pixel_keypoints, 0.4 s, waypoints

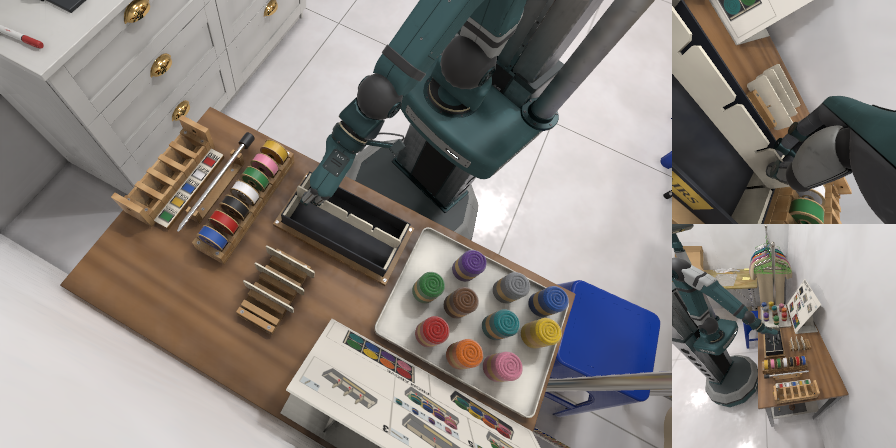R -45 -57 834, -39 29 87, -44 77 -46, 0, tips 15 39 124, 22 52 125, 4 53 125. Base. Camera 1632, 7 -38 -92

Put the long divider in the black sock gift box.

R498422511478449512472464508t502515495i499491497m500494497 B500500500
